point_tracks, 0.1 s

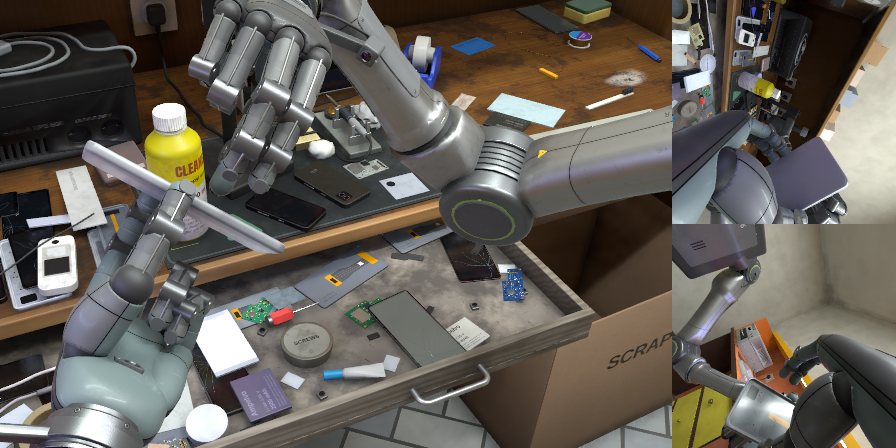R -73 -39 560, -41 90 -16, 32 -2 -95, 82, tips 18 6 148, 28 105 149, 7 106 149, -12 48 79, -25 46 71. L -120 -13 545, 41 -90 17, 32 -3 -95, 67, tips 17 -14 148, 29 -98 150, 8 -99 149, -12 -51 67, -26 -50 61. Camera 749, 2 -80 -60
0: (304.2, 31.1, 0.579)
1: (223.6, 176.3, 0.608)
2: (250.9, 163.8, 0.512)
3: (0.018, 0.006, 0.148)
4: (0.028, 0.105, 0.149)
5: (0.007, 0.106, 0.149)
6: (-0.012, 0.048, 0.079)
7: (-0.025, 0.046, 0.071)
10: (89.6, 359.6, 0.525)
11: (174.7, 201.1, 0.504)
12: (161.0, 207.6, 0.587)
13: (0.017, -0.014, 0.148)
14: (0.029, -0.098, 0.150)
15: (0.008, -0.099, 0.149)
16: (-0.012, -0.051, 0.067)
17: (-0.026, -0.050, 0.061)

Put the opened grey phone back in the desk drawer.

0: (303.1, 36.1, 0.579)
1: (222.5, 181.0, 0.608)
2: (249.6, 169.4, 0.512)
10: (89.2, 359.6, 0.525)
11: (173.0, 201.7, 0.511)
12: (161.7, 207.1, 0.580)
13: (0.021, -0.058, 0.137)
14: (0.027, -0.076, 0.147)
15: (0.007, -0.076, 0.143)
16: (-0.012, -0.051, 0.066)
